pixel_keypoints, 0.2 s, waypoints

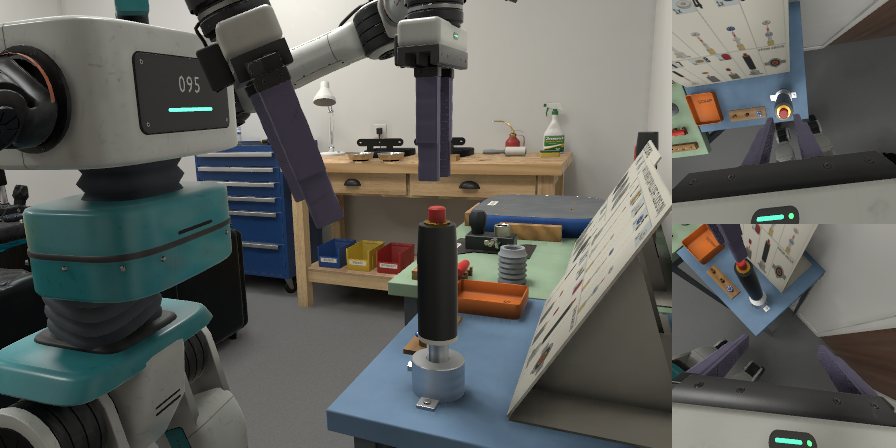R -22 -25 522, 37 89 26, 20 20 -96, 128. L 120 -67 667, 3 98 20, -44 19 -88, 36. Base. Camera 1167, -4 -98 -20

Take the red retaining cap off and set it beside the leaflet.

R427293529465450527498485539 L597278501591434501604426501 B500500500
